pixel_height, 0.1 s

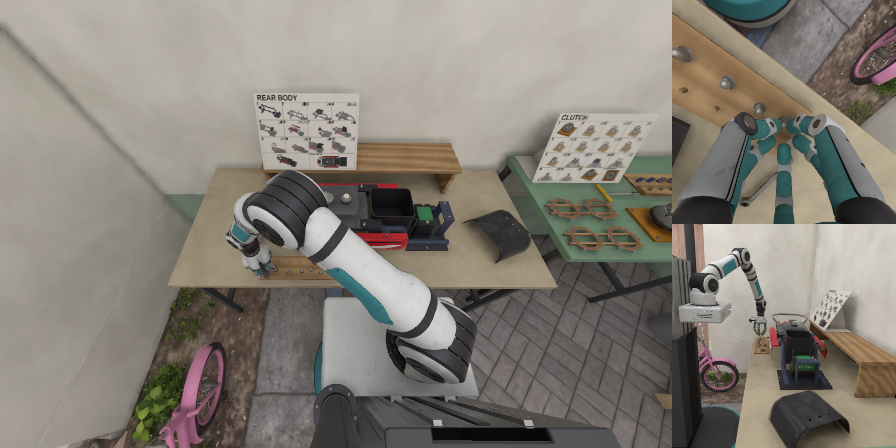R -291 853 347, 0 100 0, -95 0 31, 22, tips 0 -19 147, 17 -6 146, 11 15 147, -11 15 147, -18 -6 147. Base. Head 0 57. Camera 906, 0 84 54, 100 0 0

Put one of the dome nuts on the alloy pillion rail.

R264267034500500500501t500500501i500500500m500500500r500500500l500500500 B500500500
